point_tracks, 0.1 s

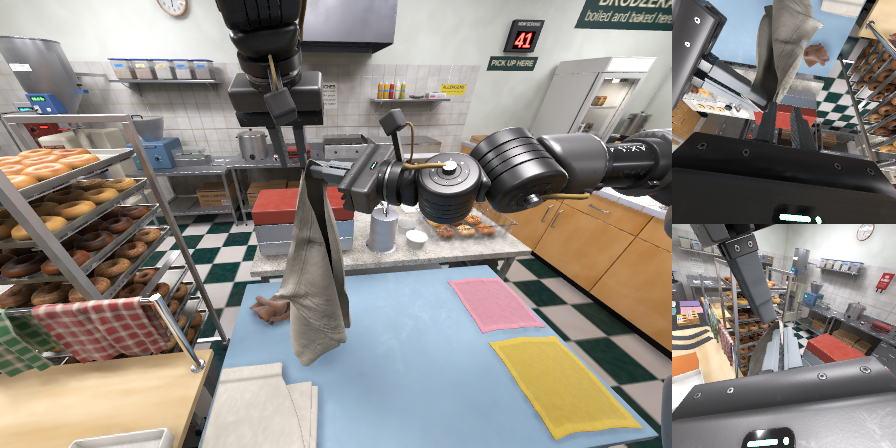R -29 -96 398, -84 -24 48, 48 -74 47, 3. L -71 -110 373, 2 54 84, -100 2 1, 20. Base. Head -12 32. Camera 1662, 0 -85 -52
0: (382.9, 178.8, 0.340)
1: (315.5, 172.8, 0.392)
2: (322.2, 164.6, 0.403)
10: (274.8, 79.2, 0.272)
11: (280.4, 157.4, 0.373)
12: (304.3, 156.8, 0.373)
base: (0.000, 0.000, 0.000)
head: (-0.201, 0.551)

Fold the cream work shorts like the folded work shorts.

0: (387.7, 178.2, 0.336)
1: (319.4, 172.0, 0.389)
2: (325.1, 164.9, 0.398)
10: (261.5, 59.1, 0.252)
11: (271.6, 147.3, 0.354)
12: (299.3, 146.5, 0.352)
head: (-0.200, 0.551)
